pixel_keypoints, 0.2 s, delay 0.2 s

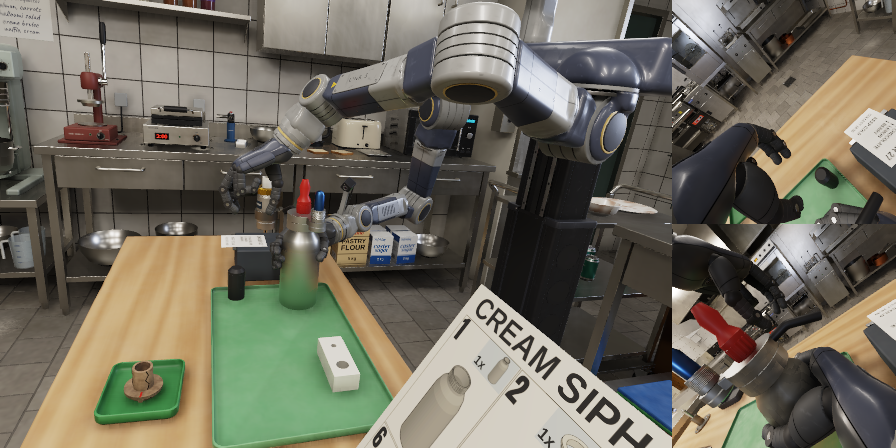R -68 60 814, 0 47 -88, -99 -10 -5, 62, tips 16 11 124, 21 93 126, 5 83 124, -13 89 121, -27 96 106. L -157 -32 796, -11 95 31, 99 9 10, 48, tips 15 -16 124, 24 -78 125, 6 -78 125, -10 -40 66, -21 -39 60. Base. Camera 1266, 9 -95 -30

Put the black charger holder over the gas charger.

R468503502481548501447544502t498525498i500492501m500498500r500500500l501491504 L405422533419509557387518502t500500500r500500500l501500499 B500500500
